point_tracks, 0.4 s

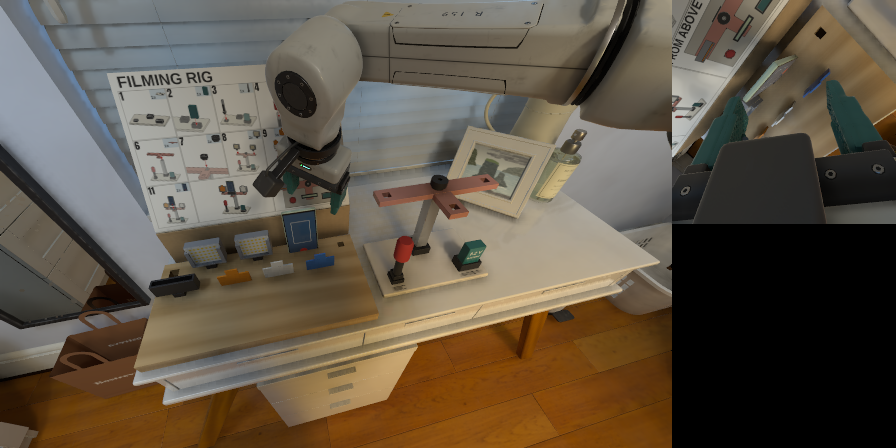R -38 -52 458, -7 43 90, 89 43 -13, 76. Base. Head 4 44. Camera 1254, 0 -72 -70
0: (313.3, 146.9, 0.350)
1: (290.1, 182.8, 0.464)
2: (337.8, 205.2, 0.452)
base: (0.000, 0.000, 0.000)
head: (0.067, 0.772)

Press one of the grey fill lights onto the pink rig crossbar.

0: (270.1, 183.8, 0.362)
1: (252.0, 208.5, 0.473)
2: (305.5, 220.2, 0.476)
head: (0.068, 0.772)
